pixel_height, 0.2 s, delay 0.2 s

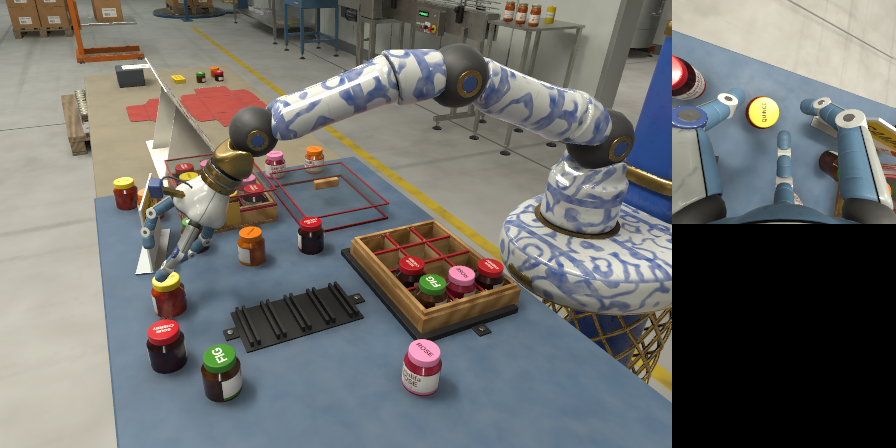R -268 446 678, -60 79 -12, -21 -1 98, 62, tips 0 -56 147, 26 15 148, -26 15 148. Base. Camera 545, 1 49 87, 100 -2 0

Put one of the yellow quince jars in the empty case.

R165252099500500500488t500499499i491495499m509494498 B500500500
